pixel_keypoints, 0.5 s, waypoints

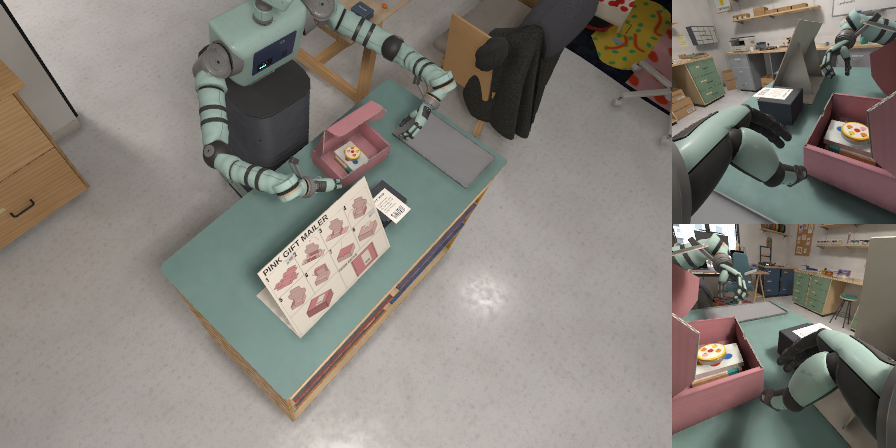R -22 -140 1536, 12 -20 97, 99 13 -9, 36, tips 13 15 104, 17 63 105, 3 63 106. L 232 -327 1646, -68 38 62, -1 -86 52, 36, tips 13 -15 105, 18 -63 106, 3 -63 105. Base. Camera 2239, 5 -46 -89

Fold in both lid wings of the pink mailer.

R482387484477403486494399488t500500500i500500500m500500500 L574300468556324484552343479t500500500i500500500m501500500 B500500500
